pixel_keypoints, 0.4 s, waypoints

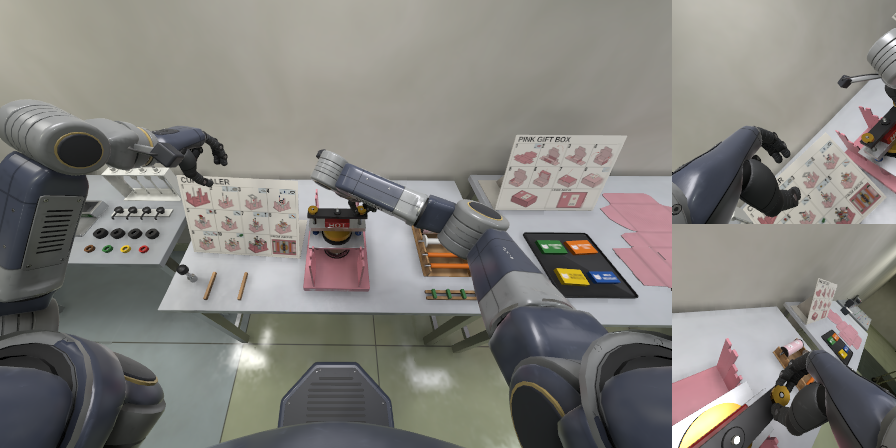R 78 -46 689, -2 57 82, 89 -36 27, 21, tips 14 29 124, 23 64 125, 6 65 125, -10 43 56, -22 42 51. L -269 -117 491, 7 39 92, -25 90 -37, 42, tips 16 -18 124, 24 -75 125, 6 -76 125, -10 -40 66, -21 -39 60. Base. Head 0 52. Camera 1510, 0 -61 -79

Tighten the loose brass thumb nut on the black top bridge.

R530434499521479501529474497t500502500i500499500m500499500r500500500l500500500 L338355500370439498385401502t500500500i500500500m500500500r500500500l500500500 B500500500 E499500
